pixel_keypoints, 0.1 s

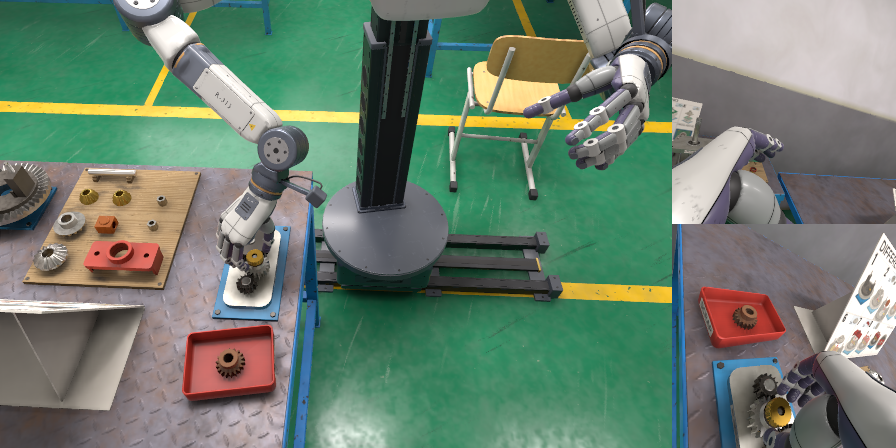R -153 59 864, -1 62 78, -72 54 -44, 38, tips 15 20 124, 21 73 125, 4 73 126, -13 74 122, -28 75 109. L 266 -121 563, -87 45 20, -6 -50 86, 96, tips 15 12 123, 21 -106 124, 4 -106 125, -13 -107 122, -28 -104 102. Base. Camera 1547, 0 -63 -78

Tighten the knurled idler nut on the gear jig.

R408485500423527506412563495t500500500i500500500m500500500r500500500l500500500 L813276500 B500500500
